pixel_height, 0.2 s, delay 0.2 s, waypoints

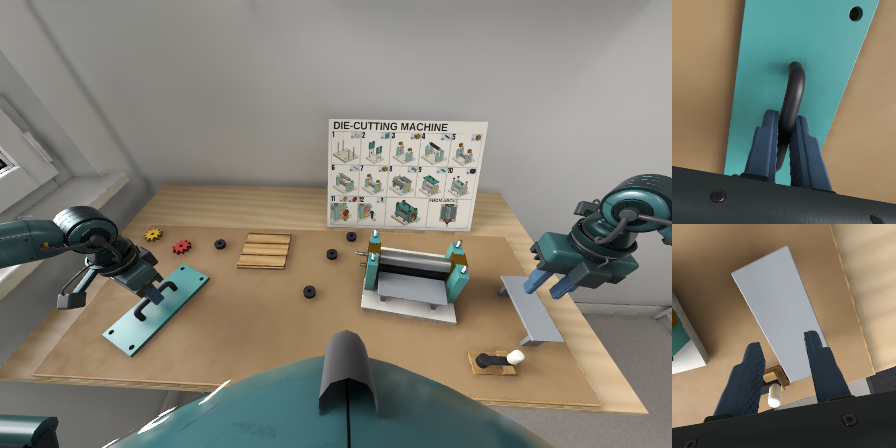R 387 415 244, -1 100 0, 97 1 -24, 34. L -394 493 273, -1 100 0, -89 -1 45, 11. Base. Camera 540, 0 71 71, 100 0 0

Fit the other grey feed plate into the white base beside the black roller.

R544292117500478500500 L153295048499499501489 B500500500
